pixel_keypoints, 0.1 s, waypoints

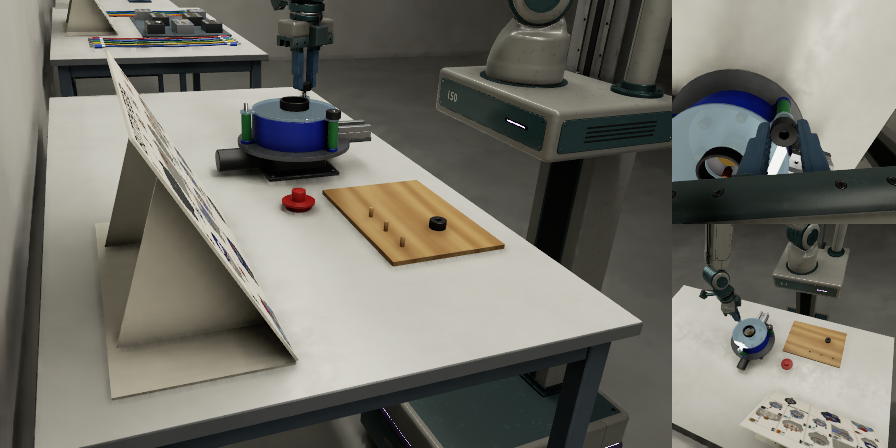R -63 -285 1279, -4 91 42, 68 -28 68, 25. Base. Camera 431, 4 -91 -42

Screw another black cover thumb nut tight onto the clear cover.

R469198501464291508472290495 B500500500
